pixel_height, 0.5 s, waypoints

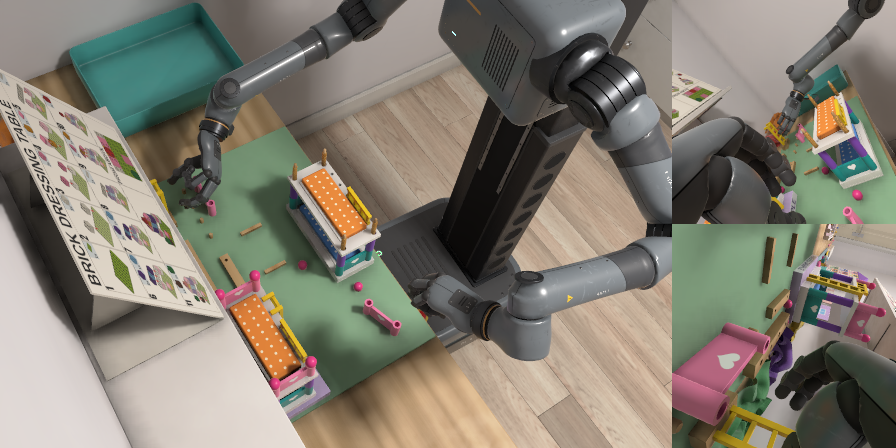R -257 1323 839, -78 41 -48, 53 0 -85, 50, tips 17 13 124, 27 80 125, 6 80 125, -13 40 66. L 241 1168 521, -27 94 21, 74 34 -58, 25, tips 16 -26 124, 25 -67 124, 6 -67 124, -13 -40 67. Base. Camera 1415, 5 86 50, 100 -6 0

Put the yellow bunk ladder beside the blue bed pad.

R165204067500500501504t500498500i500502500m500502500r500500501 L429301247500500500501t500500500i500500500m500500500r500500500 B500500500
